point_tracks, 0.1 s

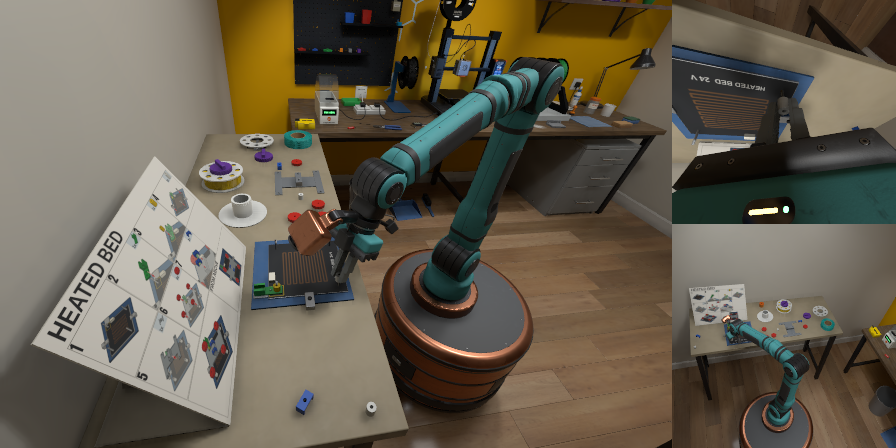R 9 112 703, -34 86 38, 62 51 -60, 15. Camera 563, 6 -79 -61
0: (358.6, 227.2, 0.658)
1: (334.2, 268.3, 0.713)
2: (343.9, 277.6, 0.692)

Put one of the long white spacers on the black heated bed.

0: (358.1, 229.3, 0.661)
1: (334.8, 270.8, 0.715)
2: (342.8, 278.6, 0.698)
